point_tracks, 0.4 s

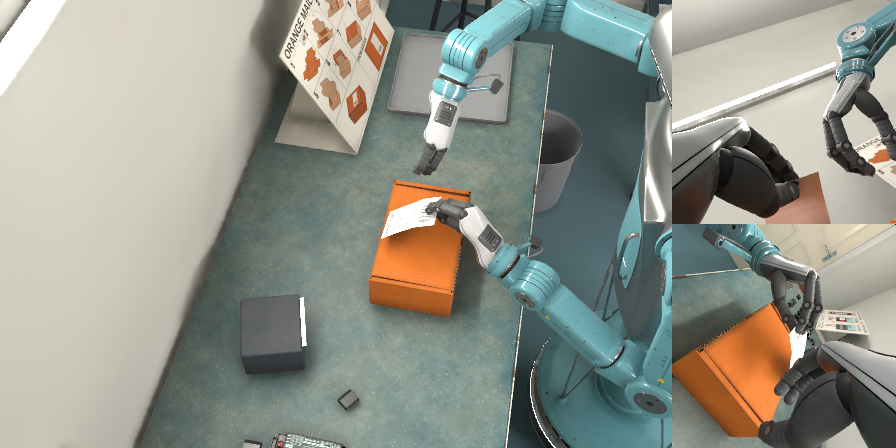R 175 -125 1526, -26 53 81, -24 78 -58, 32, tips 15 23 125, 21 70 125, 4 70 125. L 184 -26 1438, -72 -31 62, 35 61 71, 0, tips 14 -41 123, 20 -50 124, 5 -52 125. Base. Camera 2114, -5 -59 -80
0: (447.8, 119.7, 1.429)
1: (427.0, 149.1, 1.541)
2: (422.3, 168.5, 1.511)
3: (0.015, 0.023, 0.125)
4: (0.021, 0.070, 0.125)
5: (0.004, 0.070, 0.125)
10: (490.3, 229.2, 1.363)
11: (436.5, 212.0, 1.445)
12: (433.7, 205.2, 1.431)
13: (0.014, -0.041, 0.123)
14: (0.020, -0.050, 0.124)
15: (0.005, -0.052, 0.125)
base: (0.000, 0.000, 0.000)

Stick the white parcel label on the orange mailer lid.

0: (432.1, 161.0, 1.399)
1: (412.0, 187.9, 1.512)
2: (407.0, 208.5, 1.482)
3: (0.016, 0.023, 0.125)
4: (0.021, 0.071, 0.125)
10: (490.7, 238.7, 1.393)
11: (437.9, 221.3, 1.474)
12: (435.2, 214.7, 1.460)
13: (0.019, -0.057, 0.116)
14: (0.020, -0.038, 0.118)
15: (0.005, -0.046, 0.122)
